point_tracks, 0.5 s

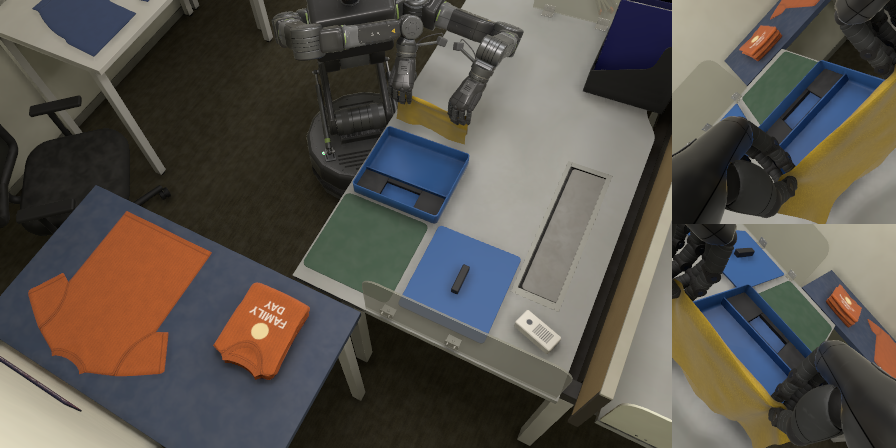R 226 -391 1800, 11 52 85, -25 84 -48, 0, tips 15 36 124, 21 49 125, 4 46 125, -12 47 122, -28 49 109. L 372 -327 1742, 9 52 85, 70 -64 32, 0, tips 16 -43 122, 21 -56 125, 4 -54 124, -12 -50 122, -27 -53 109. Base. Camera 1561, -11 -50 -86
0: (406.6, 70.5, 1.698)
1: (407.2, 96.6, 1.805)
2: (406.0, 101.2, 1.795)
3: (0.015, 0.036, 0.124)
4: (0.021, 0.049, 0.125)
5: (0.004, 0.046, 0.125)
6: (-0.012, 0.047, 0.122)
7: (-0.028, 0.049, 0.109)
10: (460.7, 87.6, 1.640)
11: (459.0, 114.0, 1.745)
12: (454.8, 117.8, 1.739)
13: (0.016, -0.043, 0.122)
14: (0.021, -0.056, 0.125)
15: (0.004, -0.054, 0.124)
16: (-0.012, -0.050, 0.122)
17: (-0.027, -0.053, 0.109)
base: (0.000, 0.000, 0.000)

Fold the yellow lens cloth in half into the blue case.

0: (406.2, 71.2, 1.698)
1: (406.9, 97.2, 1.804)
2: (405.7, 101.9, 1.795)
3: (0.016, 0.050, 0.119)
4: (0.020, 0.040, 0.122)
5: (0.005, 0.043, 0.123)
7: (-0.027, 0.050, 0.109)
10: (460.3, 88.3, 1.639)
11: (458.7, 114.6, 1.745)
12: (454.6, 118.5, 1.738)
13: (0.016, -0.050, 0.120)
14: (0.021, -0.048, 0.123)
15: (0.004, -0.053, 0.123)
base: (-0.004, 0.003, 0.003)
